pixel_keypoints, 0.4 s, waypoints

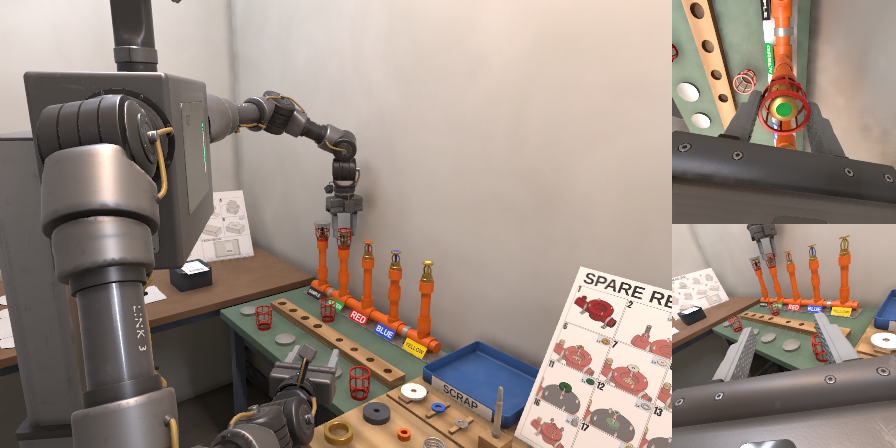R -40 255 929, 19 -25 95, 98 5 -18, 66. L 26 29 1544, 0 97 26, 92 -10 37, 50. Base. Camera 668, 1 -97 -25

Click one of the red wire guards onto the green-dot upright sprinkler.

R464746503459690502501696502 L507463503515516501498518504 B500500500
